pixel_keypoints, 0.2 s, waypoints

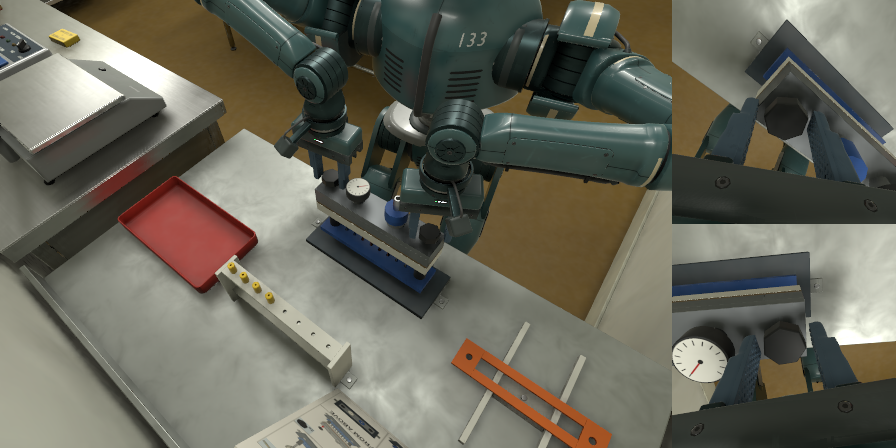R -9 -88 724, 6 59 81, -85 -39 34, 44. L 155 13 638, 6 59 81, -98 -11 15, 45. Base. Camera 730, -6 -59 -81

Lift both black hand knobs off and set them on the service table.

R489352500503444491486412508 L605437499576496513610525486 B500500500
